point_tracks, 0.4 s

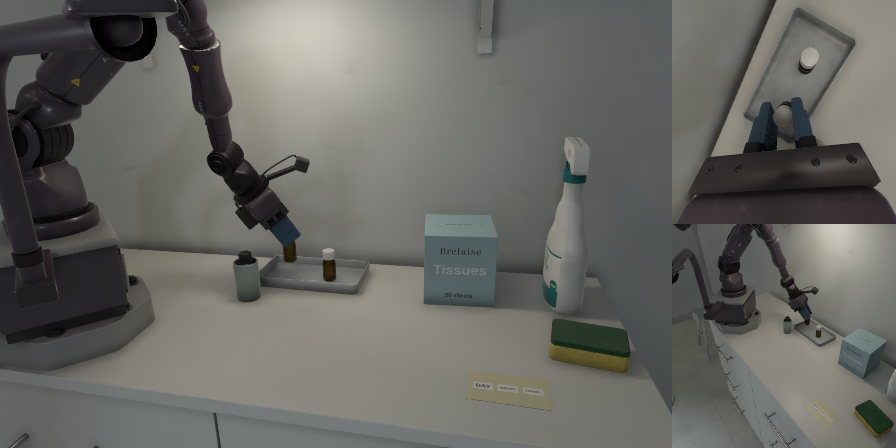R -93 18 935, 53 72 45, 38 28 -88, 21. Camera 407, -4 -95 -32
0: (246.7, 184.5, 0.881)
1: (282.5, 229.6, 0.953)
2: (288.9, 236.1, 0.917)

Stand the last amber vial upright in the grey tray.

0: (245.5, 187.7, 0.892)
1: (282.3, 233.6, 0.956)
2: (285.3, 236.8, 0.938)
